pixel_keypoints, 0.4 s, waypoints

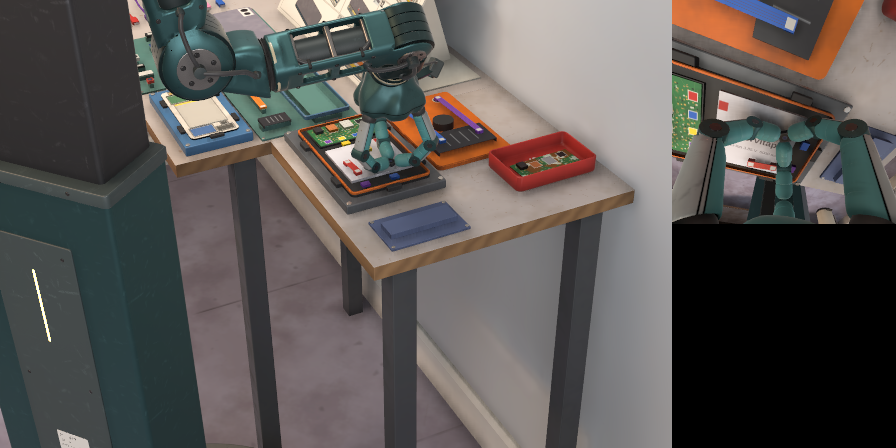R 77 -83 1580, 4 83 56, 24 53 -81, 12, tips 0 -14 135, 12 7 136, -13 7 136. Base. Camera 836, -4 -83 -56

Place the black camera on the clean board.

R552294498551402496555413502t500504498i493496495m507496496 B500500500
